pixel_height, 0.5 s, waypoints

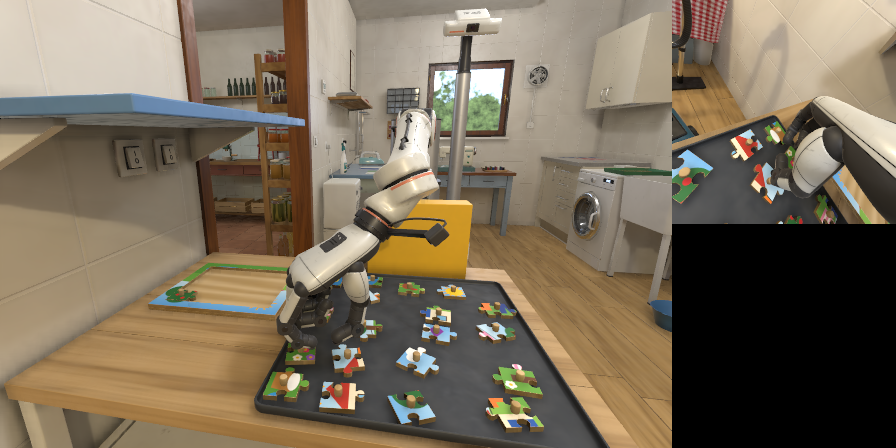R -23 322 457, -6 100 -1, -94 -6 -34, 10, tips 24 44 154, 25 89 157, 9 62 105, -14 57 93, -30 55 84. Base. Camera 377, 0 26 97, 100 1 0

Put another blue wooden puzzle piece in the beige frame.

R344356052499491499501t500500500i500500500m500500500r500501500l500500500 B500500500
